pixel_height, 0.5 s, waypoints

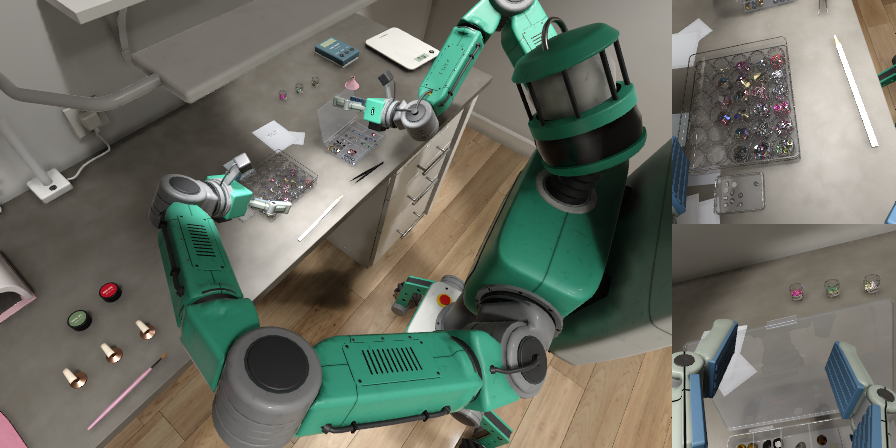R 60 630 845, -76 25 60, 64 42 64, 59. L -115 621 528, 50 57 65, 79 0 -61, 116. Base. Camera 749, 5 81 58, 100 -6 0

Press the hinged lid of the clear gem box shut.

R345100121430526520500 L263189128500499500500 B500500500
